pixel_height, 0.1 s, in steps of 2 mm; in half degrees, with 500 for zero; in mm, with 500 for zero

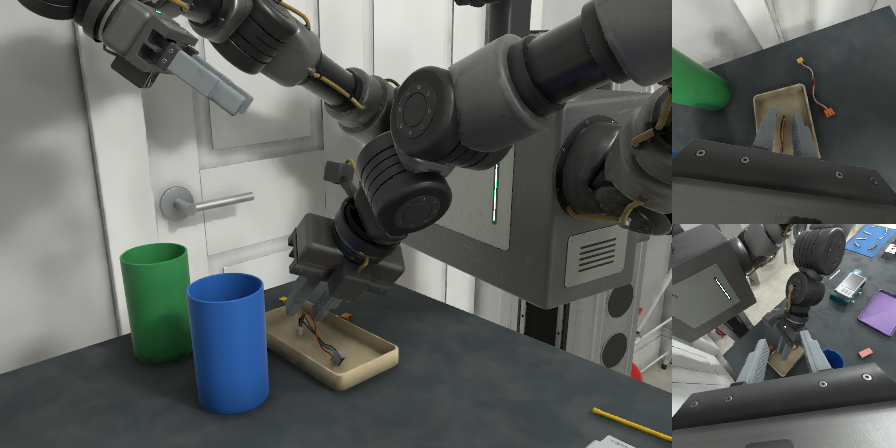R -102 56 620, 79 62 -6, -1 -9 -100, 45. L -41 289 638, -47 77 42, 88 37 30, 22. Camera 1214, -1 29 96, 100 3 0

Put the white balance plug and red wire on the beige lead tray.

R234099579500500500500 L313285476500500500502
